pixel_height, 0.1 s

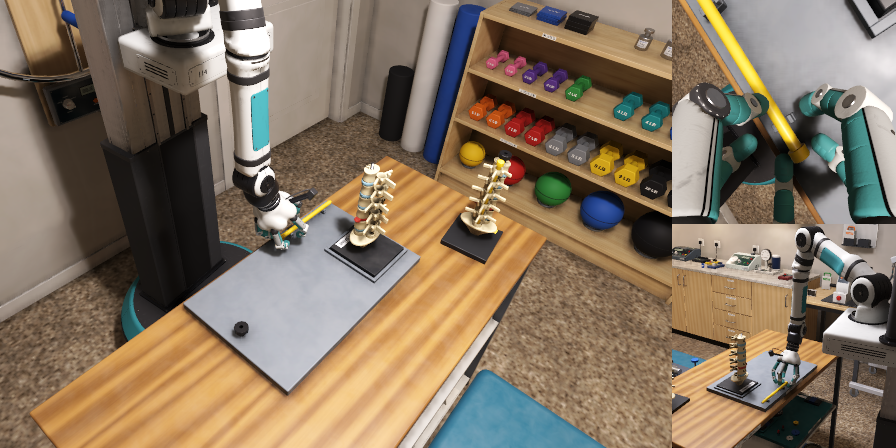R -53 870 905, 26 91 33, -57 42 -71, 52, tips 0 -34 147, 32 -10 147, 20 27 147, -20 27 147, -32 -10 147. Base. Camera 921, 6 68 73, 100 -8 0

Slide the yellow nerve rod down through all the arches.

R286229052500500500499t500502500i498500500m499499500r501499500l501500500 B500500500
